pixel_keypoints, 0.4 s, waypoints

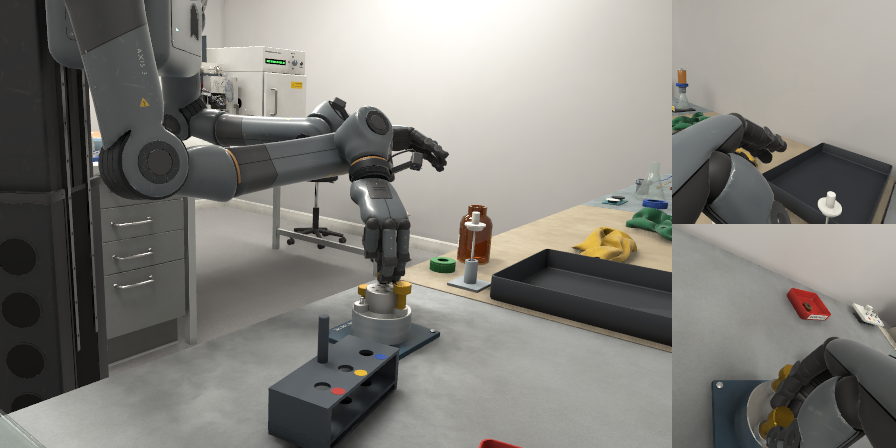R 76 69 848, -4 98 21, 20 22 -96, 16, tips 15 31 123, 25 62 125, 6 64 124, -14 42 57. L 159 -115 1131, 43 77 -47, -90 35 -25, 96, tips 17 13 122, 29 -106 123, 6 -107 125, -18 -107 121. Base. Camera 337, 4 -98 -21

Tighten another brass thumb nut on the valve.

R553447499544559501553572497t499499500i500501500m500501500r500499501 L549350500 B500500500
